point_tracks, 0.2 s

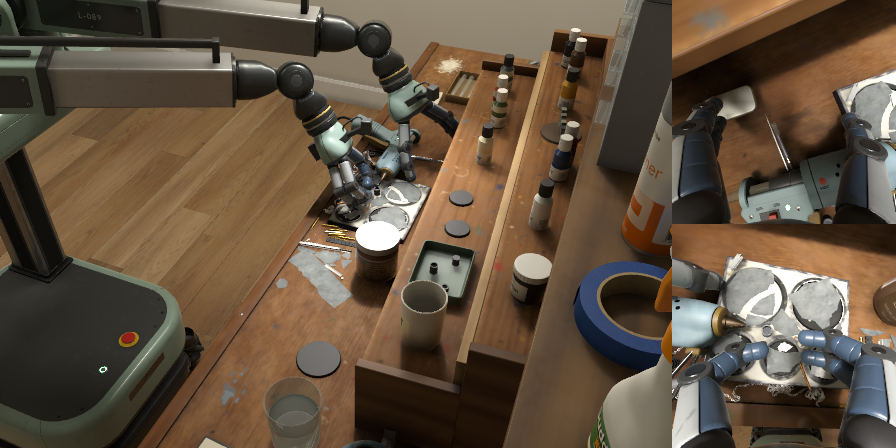R 57 -52 1234, 53 79 31, -25 49 -83, 30, tips 0 -24 129, 12 22 130, -12 25 131. L 190 -136 1303, 49 82 29, -69 57 -45, 126, tips 0 75 145, 12 -74 147, -12 -74 147. Camera 779, -2 -76 -65
0: (331.5, 139.7, 1.197)
1: (369.3, 188.4, 1.254)
2: (363.4, 200.9, 1.213)
3: (0.000, -0.024, 0.129)
4: (0.012, 0.022, 0.130)
5: (-0.012, 0.025, 0.131)
10: (405.2, 97.5, 1.268)
11: (409.5, 172.7, 1.270)
12: (457.3, 132.9, 1.335)
13: (0.000, 0.075, 0.145)
14: (0.012, -0.074, 0.147)
15: (-0.012, -0.074, 0.147)

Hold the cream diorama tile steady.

0: (331.6, 139.8, 1.197)
1: (369.2, 188.8, 1.254)
2: (363.6, 200.8, 1.214)
3: (0.000, -0.023, 0.129)
4: (0.012, 0.021, 0.130)
5: (-0.012, 0.023, 0.131)
10: (404.5, 99.8, 1.269)
11: (409.2, 174.9, 1.273)
12: (457.0, 134.2, 1.337)
